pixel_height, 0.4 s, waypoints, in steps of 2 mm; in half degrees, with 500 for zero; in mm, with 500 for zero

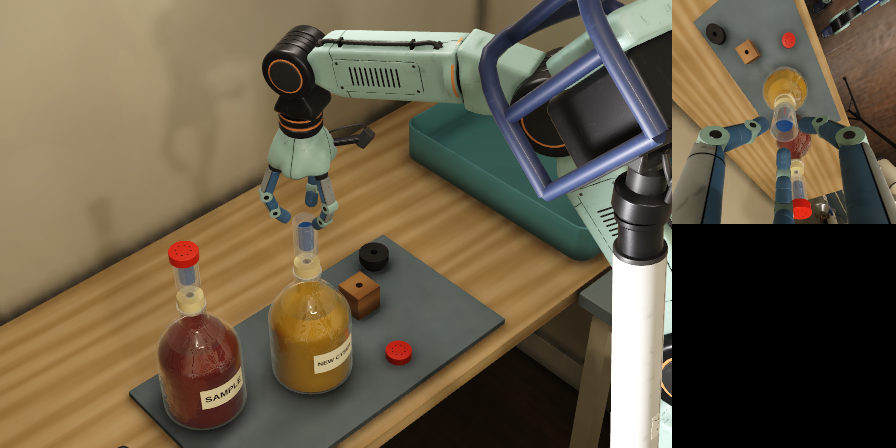R -70 1024 1233, -1 100 1, -30 1 -95, 40, tips 0 -28 147, 24 14 147, -25 14 147. Camera 2145, -2 65 76, 100 2 0

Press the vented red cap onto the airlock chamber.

R325219563500489500522t500489500i510506500m490506500
